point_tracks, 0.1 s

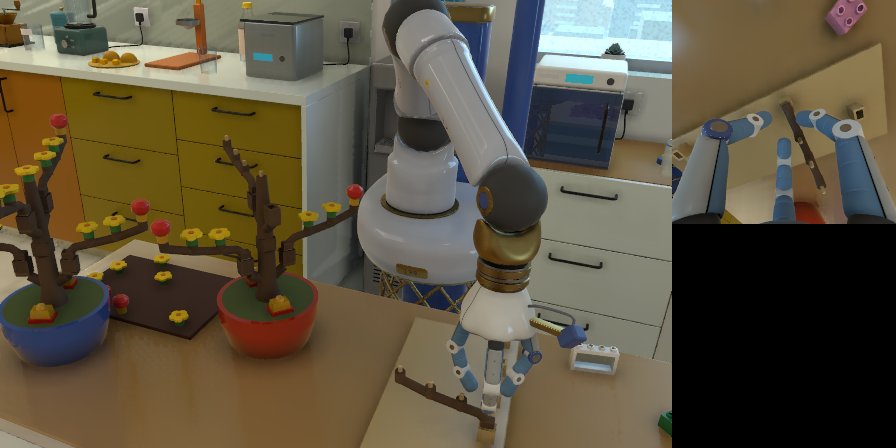R 190 205 761, -1 93 37, -96 9 -25, 33, tips 0 -25 147, 21 12 147, -21 12 147. Base. Camera 585, 1 -91 -42
0: (498.2, 302.9, 0.717)
1: (507.1, 385.1, 0.767)
2: (468.7, 391.9, 0.754)
3: (0.000, -0.025, 0.147)
4: (0.021, 0.012, 0.147)
5: (-0.021, 0.012, 0.147)
base: (0.000, 0.000, 0.000)

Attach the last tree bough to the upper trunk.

0: (497.5, 305.2, 0.718)
1: (506.5, 387.2, 0.768)
2: (468.0, 394.1, 0.755)
3: (0.000, -0.024, 0.147)
4: (0.021, 0.012, 0.146)
5: (-0.021, 0.012, 0.146)
